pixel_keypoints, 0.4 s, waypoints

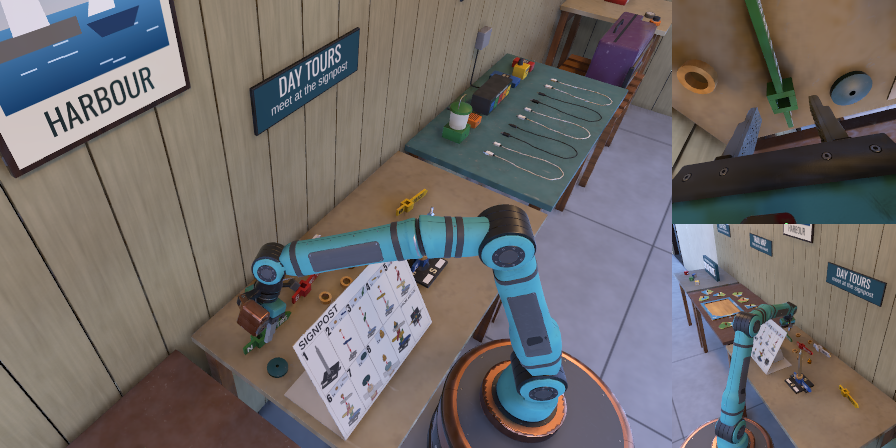R -205 284 1355, -21 84 50, 75 47 -47, 60. Base. Camera 1203, 2 -72 -70

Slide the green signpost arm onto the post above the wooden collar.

R429613509413651509433676510
